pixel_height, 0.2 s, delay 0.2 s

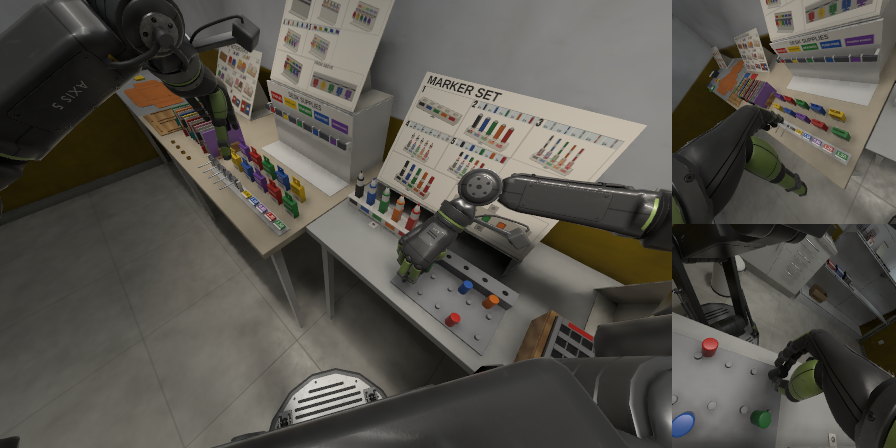R 181 461 251, 0 100 0, -85 0 -52, 14, tips 15 30 124, 24 59 125, 6 60 125, -10 40 65, -21 39 59. L -212 223 421, 0 100 0, 21 0 -98, 96, tips 15 12 123, 21 -106 124, 4 -106 125, -13 -107 122, -28 -104 102. Base. Camera 523, 0 75 66, 100 0 0

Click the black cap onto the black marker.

R396230104500562500486t502514496i498493498m499493498r500500495l501501496 L228137300 B500500500
